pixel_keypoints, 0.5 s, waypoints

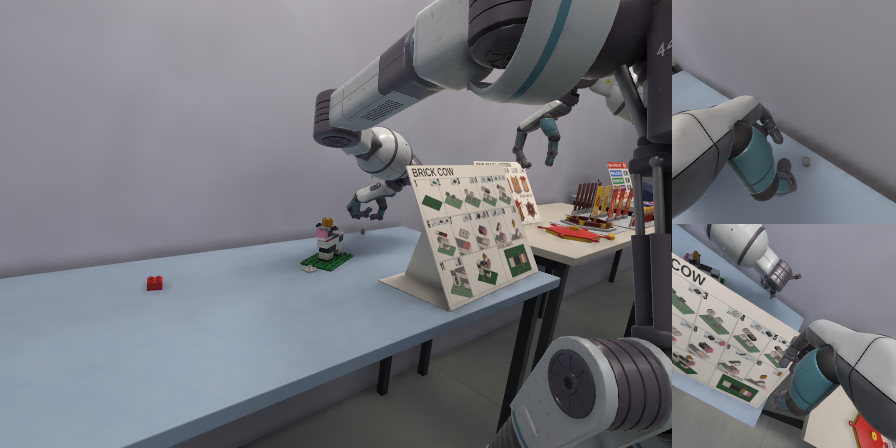R 575 -181 1177, 6 99 8, -65 -2 76, 45, tips 21 26 153, 30 90 155, 5 91 154. L 105 -14 1475, -10 82 56, 99 4 11, 16, tips 24 -33 133, 26 -84 135, 9 -54 93. Base. Camera 394, 9 -97 -24

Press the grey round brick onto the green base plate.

R697341500712403497686406503t500500500i500500500m500500500 L533459519533501521521500518i500500499m500500500
